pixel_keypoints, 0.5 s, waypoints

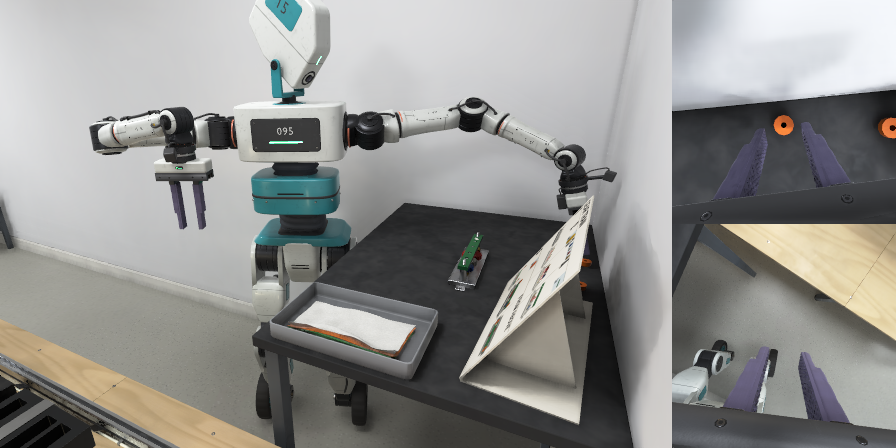R -370 -1 1049, 2 94 35, -100 -1 8, 40. L 696 64 1146, 27 93 23, -42 33 -85, 46. Base. Camera 538, -3 -94 -35

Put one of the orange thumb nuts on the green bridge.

R350430500 L740495507748560507744546508 B500500500
